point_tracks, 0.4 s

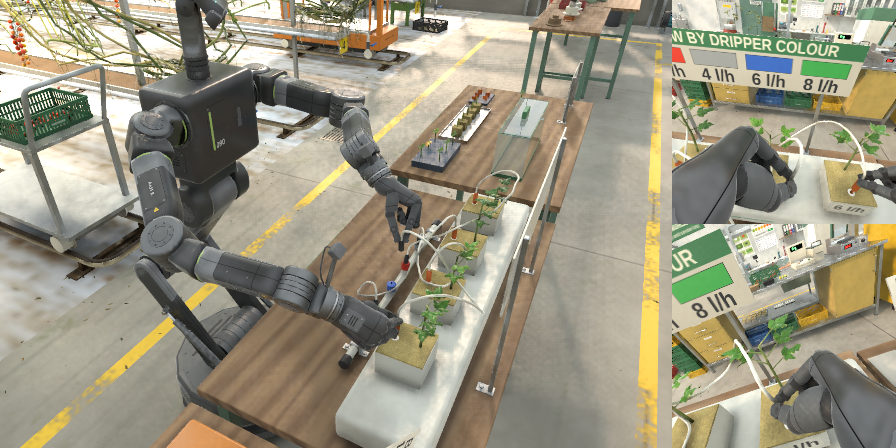R 121 194 1010, 64 18 75, 60 48 -64, 0, tips 17 38 125, 18 50 125, 7 45 63, -10 43 56, -22 42 51. L 146 27 1109, -6 99 -10, -100 -5 9, 0, tips 15 -36 125, 17 -53 126, 6 -44 68, -10 -41 61, -22 -40 55. Base. Camera 917, -1 -83 -56
0: (359.1, 317.6, 0.921)
1: (392.0, 317.3, 1.017)
2: (398.7, 323.3, 1.004)
3: (0.017, 0.038, 0.125)
4: (0.018, 0.050, 0.125)
5: (0.007, 0.045, 0.063)
6: (-0.010, 0.043, 0.056)
7: (-0.022, 0.042, 0.051)
10: (404.0, 181.6, 1.121)
11: (397.1, 235.3, 1.109)
12: (406.3, 235.7, 1.108)
13: (0.015, -0.036, 0.125)
14: (0.017, -0.053, 0.126)
15: (0.006, -0.044, 0.068)
16: (-0.010, -0.041, 0.061)
17: (-0.022, -0.040, 0.055)
base: (0.000, 0.000, 0.000)

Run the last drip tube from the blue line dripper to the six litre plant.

0: (358.7, 325.2, 0.933)
1: (390.3, 324.8, 1.030)
2: (397.0, 331.0, 1.017)
3: (0.018, 0.069, 0.111)
4: (0.022, 0.024, 0.111)
5: (0.007, 0.045, 0.064)
7: (-0.021, 0.042, 0.051)
10: (404.2, 181.6, 1.120)
11: (397.2, 235.3, 1.109)
12: (406.4, 235.8, 1.107)
13: (0.015, -0.046, 0.122)
14: (0.018, -0.044, 0.123)
15: (0.006, -0.044, 0.069)
17: (-0.021, -0.040, 0.055)
